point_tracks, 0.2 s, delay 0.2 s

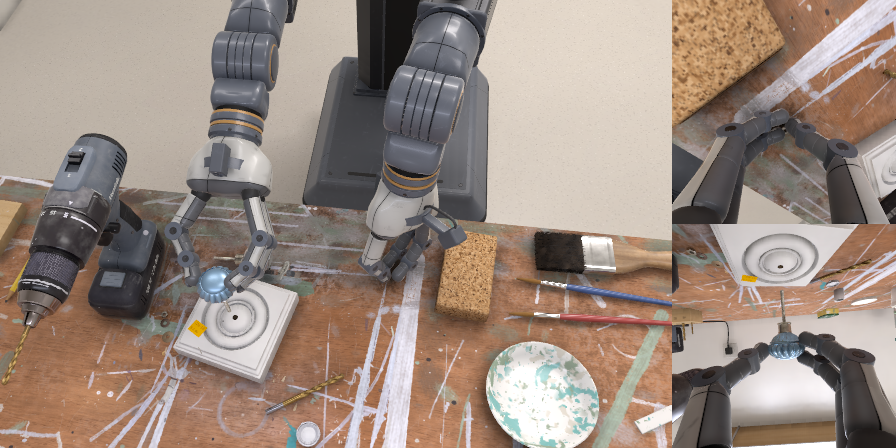R -128 54 610, -11 98 -16, 99 8 -15, 30, tips 0 -24 145, 12 24 146, -12 22 146. L 69 56 722, -6 70 71, -77 42 -48, 0, tips 0 10 146, 12 -3 144, -12 -6 144. Camera 660, -6 -53 -85
0: (230.2, 165.6, 0.629)
1: (192.9, 271.5, 0.613)
2: (237.4, 275.9, 0.606)
3: (0.000, -0.024, 0.145)
4: (0.012, 0.024, 0.146)
5: (-0.012, 0.022, 0.146)
10: (403.6, 198.0, 0.636)
11: (383.8, 270.7, 0.717)
12: (395.2, 263.5, 0.727)
13: (0.000, 0.010, 0.146)
14: (0.012, -0.003, 0.144)
15: (-0.012, -0.006, 0.144)

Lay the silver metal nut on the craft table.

0: (231.3, 167.8, 0.634)
1: (200.7, 273.6, 0.617)
2: (231.9, 276.7, 0.611)
3: (0.000, 0.006, 0.131)
4: (0.012, -0.001, 0.136)
5: (-0.012, -0.002, 0.136)
10: (402.6, 200.5, 0.641)
11: (383.2, 272.4, 0.722)
12: (394.6, 265.2, 0.731)
13: (0.000, 0.011, 0.146)
